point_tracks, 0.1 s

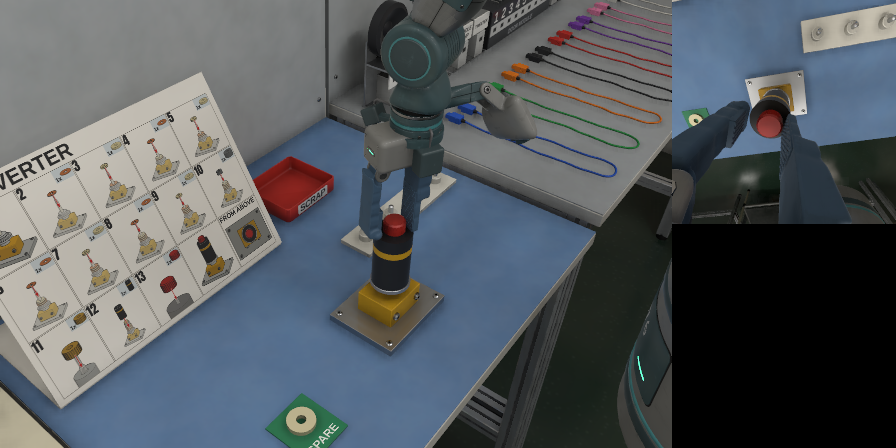R 94 -7 918, -1 77 64, 90 -27 34, 44. Base. Camera 748, 1 -77 -64
0: (412.5, 142.4, 0.842)
1: (384.2, 224.2, 0.907)
2: (425.1, 211.8, 0.929)
base: (0.000, 0.000, 0.000)

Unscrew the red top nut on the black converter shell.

0: (414.6, 146.0, 0.835)
1: (383.2, 220.5, 0.913)
2: (430.9, 222.8, 0.910)
